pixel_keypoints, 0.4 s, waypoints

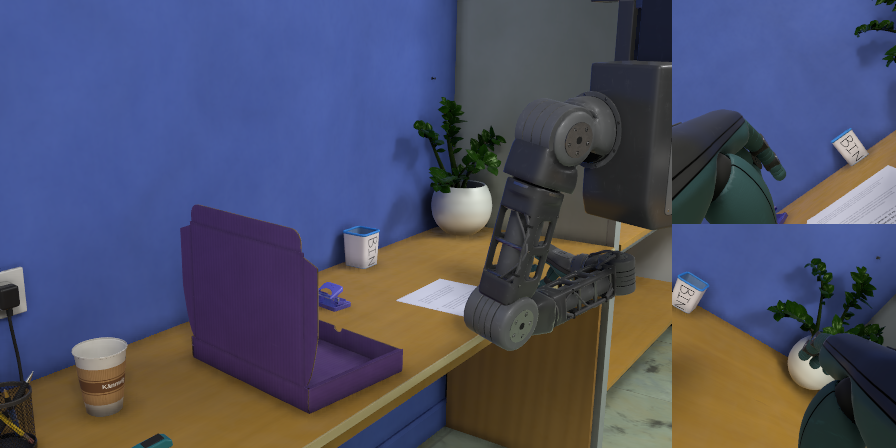R 616 -93 1964, -16 89 42, -64 -41 65, 96, tips 15 -37 106, 21 130 107, 4 131 108, -12 130 104. L 410 113 1723, -58 53 62, 49 84 -25, 36, tips 15 -12 125, 15 -81 125, 6 -43 74, -10 -40 66. Base. Camera 1374, -1 -97 -24

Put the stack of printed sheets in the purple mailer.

R755378500760457500722431500t500500500m500500500r500500500 L758581492710613498704582491t500498500i500501500m501500500r500500500 B500500500
